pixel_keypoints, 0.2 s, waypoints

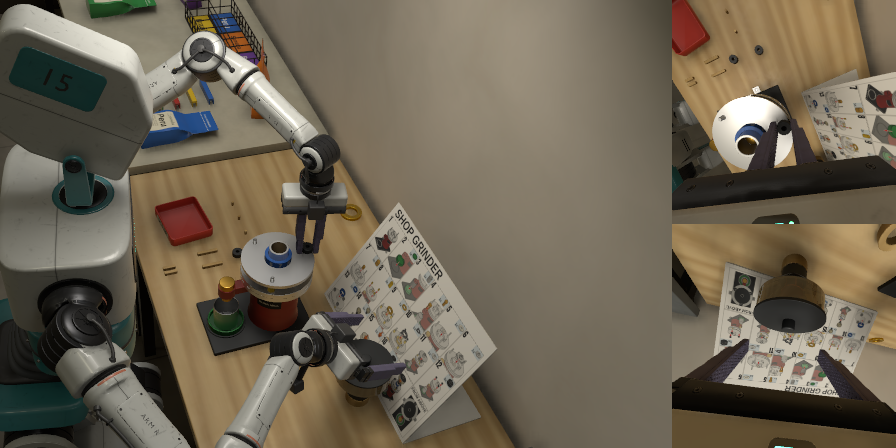R 83 240 1581, 62 8 78, -58 -62 53, 128. L -62 48 1700, -12 71 69, 98 -1 18, 24. Base. Camera 1434, 12 -71 -70

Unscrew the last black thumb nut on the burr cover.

R503680500 L476472501484528504458535497 B500500500
